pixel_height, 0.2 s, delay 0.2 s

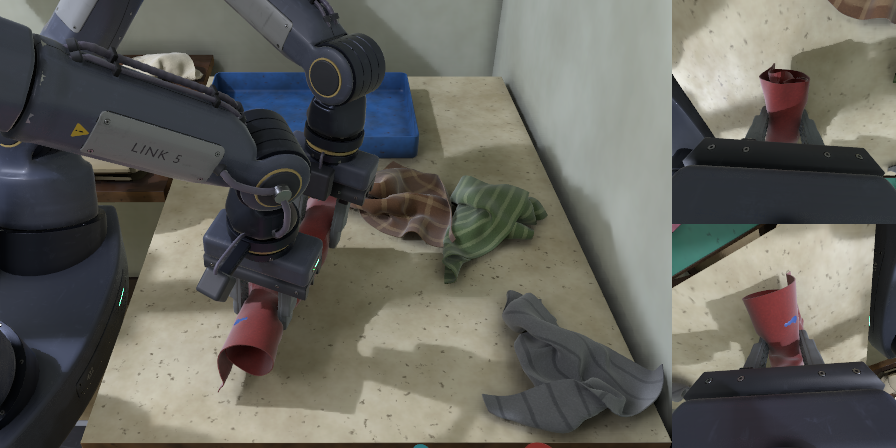R -81 528 564, -8 98 20, -94 -14 31, 41. L -25 529 712, -16 99 0, 93 15 -33, 40. Base. Camera 611, 0 59 81, 100 0 0

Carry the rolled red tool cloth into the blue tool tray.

R257269109500514501494 L320202107500513500494
